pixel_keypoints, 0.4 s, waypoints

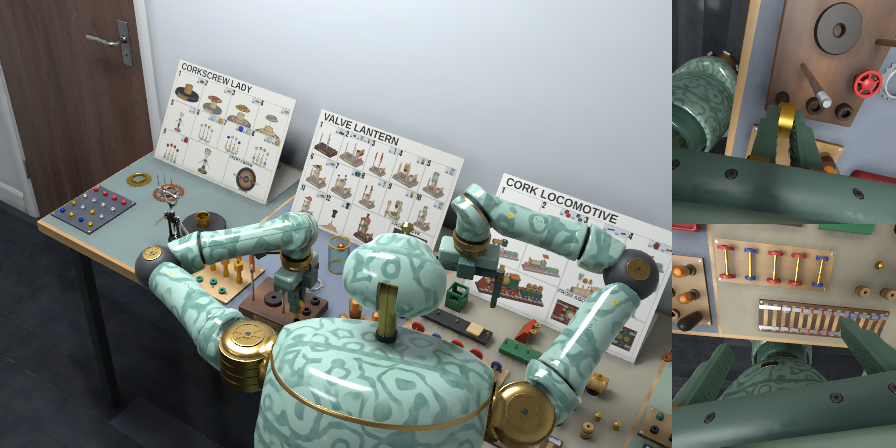R 250 139 1569, -2 80 60, 96 17 -20, 110. L -87 179 1770, -2 79 61, 50 -52 69, 13. Base. Camera 1299, 2 -80 -60

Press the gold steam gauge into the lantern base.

R632533500 L460565505462622502457630507
